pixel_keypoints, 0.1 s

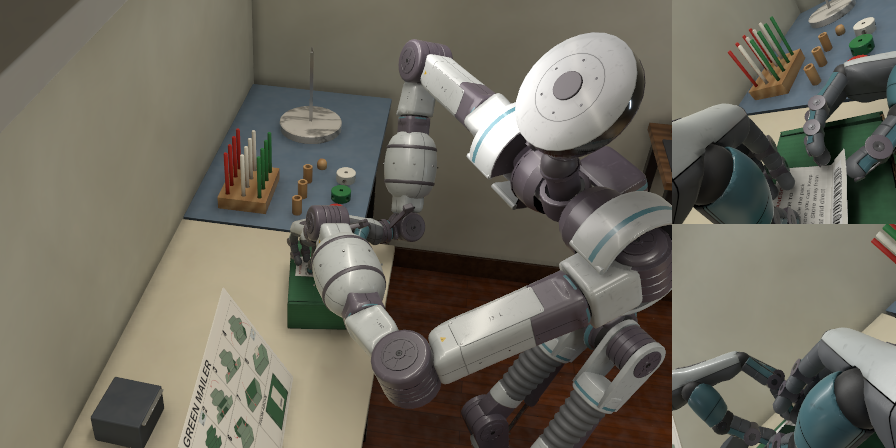R -8 64 2131, -46 56 -69, -87 -44 23, 21, tips 19 36 153, 30 78 154, 6 77 154. L -72 96 2098, -6 77 64, 49 58 -65, 20, tips 20 -37 154, 30 -78 155, 6 -78 154. Base. Camera 2243, 3 -80 -60

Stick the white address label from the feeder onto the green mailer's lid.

R517497500504542500488530501t501500500i500500500m500500500 L474502500475562502468550499t501498499m500500500 B500500500
